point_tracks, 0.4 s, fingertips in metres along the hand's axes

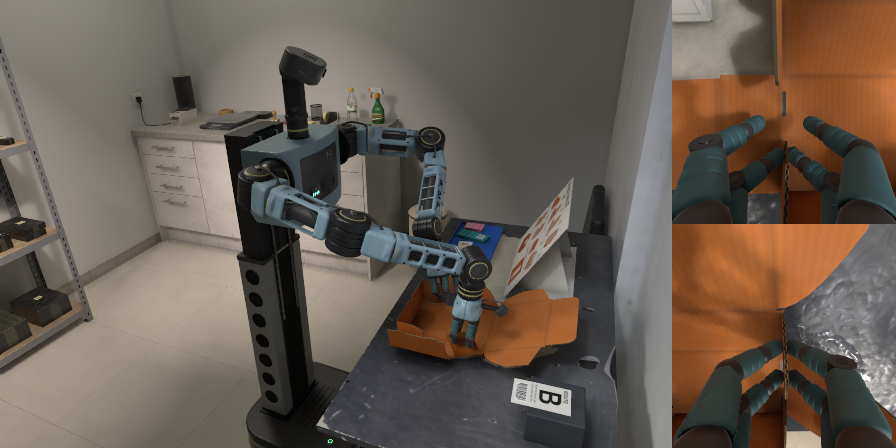R 322 291 1227, 0 90 43, -44 39 -81, 1, tips 18 -8 131, 19 9 131, -19 10 131, -19 -7 132. L 340 214 1463, 34 91 25, -46 39 -80, 37, tips 18 27 131, 19 -26 131, -19 -5 128, -19 9 130. Base. Camera 856, -7 -91 -41
0: (468.1, 298.4, 1.175)
1: (463.3, 335.6, 1.236)
2: (461.4, 340.4, 1.219)
3 thumb: (0.018, -0.008, 0.131)
4 index: (0.019, 0.009, 0.131)
5 middle: (-0.019, 0.010, 0.131)
6 ring: (-0.019, -0.007, 0.132)
10: (436.2, 258.6, 1.433)
11: (445.2, 298.8, 1.441)
12: (450.3, 289.2, 1.486)
13 thumb: (0.018, 0.027, 0.131)
14 index: (0.019, -0.026, 0.131)
15 middle: (-0.019, -0.005, 0.128)
16 ring: (-0.019, 0.009, 0.130)
base: (0.000, 0.000, 0.000)

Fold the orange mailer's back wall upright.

0: (462.3, 296.9, 1.180)
1: (461.1, 334.7, 1.237)
2: (459.2, 339.3, 1.221)
3 thumb: (0.018, 0.020, 0.112)
4 index: (0.019, -0.031, 0.099)
5 middle: (-0.019, -0.030, 0.099)
6 ring: (-0.019, 0.034, 0.097)
10: (436.2, 259.0, 1.434)
11: (445.2, 299.2, 1.441)
12: (450.4, 289.6, 1.487)
14 index: (0.019, -0.027, 0.131)
15 middle: (-0.019, 0.007, 0.121)
16 ring: (-0.019, -0.007, 0.122)
